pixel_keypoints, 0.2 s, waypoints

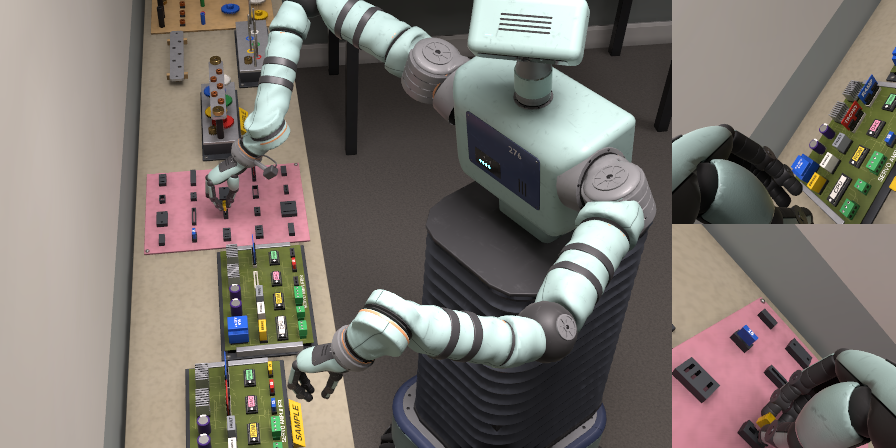R -230 -43 2018, 0 74 67, -99 8 -9, 0, tips 13 34 105, 20 47 105, 5 46 106. L -27 244 1424, 0 74 67, 99 9 -10, 10, tips 13 -28 105, 18 -51 105, 4 -51 106. Base. Camera 2160, 0 -74 -67

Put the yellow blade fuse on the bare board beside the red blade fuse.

R392392485400460486391461486t501516494i499494497m499491496 L480666500490749500473746500i500500501m500500500 B500500500
